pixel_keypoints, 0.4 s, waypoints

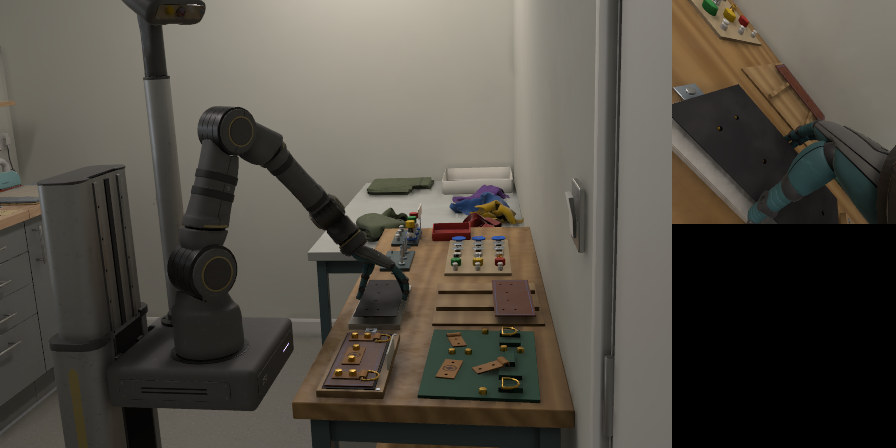R 100 153 1665, 7 98 16, 98 -4 -18, 81, tips 12 -11 103, 18 90 104, 4 88 105. Base. Camera 546, -6 -97 -22

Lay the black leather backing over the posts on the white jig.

R542525501524607500566605501t500503501i500500500m500497500 B500500500
